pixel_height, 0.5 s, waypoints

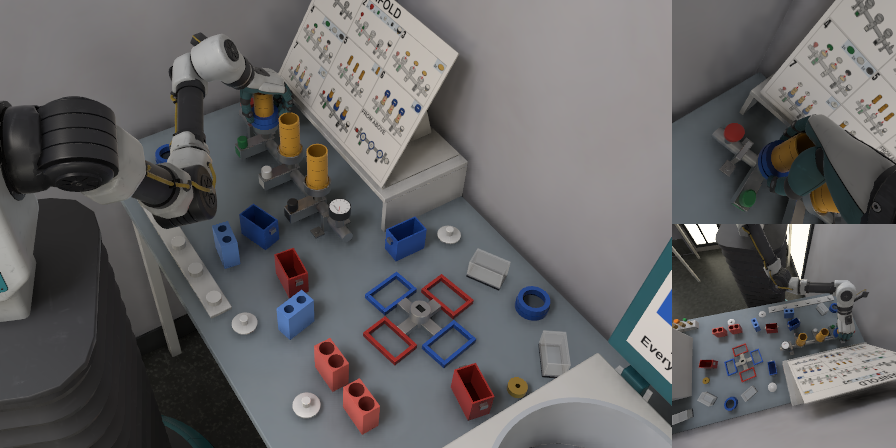R -150 1073 1292, -1 100 1, 79 0 62, 52, tips 15 13 124, 21 80 125, 4 80 125, -12 74 122, -28 75 109. Base. Camera 1186, 0 74 67, 100 0 0

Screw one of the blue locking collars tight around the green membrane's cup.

R263110114499609500485t501518497i499488498m500492498r500500500l500500500 B500500500
